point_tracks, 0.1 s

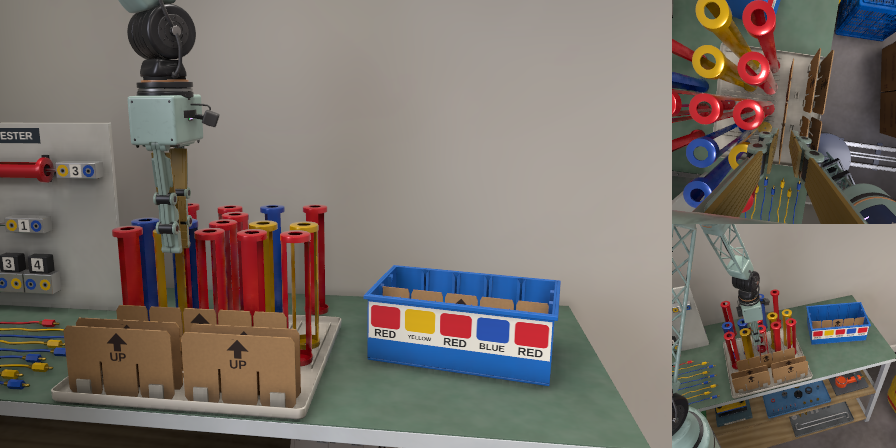R -277 22 1095, 1 98 21, -16 21 -96, 23. Base. Camera 1311, -1 -98 -22
0: (169.8, 166.7, 1.070)
1: (179.4, 233.0, 1.116)
2: (169.5, 238.8, 1.075)
base: (0.000, 0.000, 0.000)

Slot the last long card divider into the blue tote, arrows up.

0: (170.9, 193.0, 1.080)
1: (180.0, 257.5, 1.127)
2: (170.1, 264.2, 1.085)
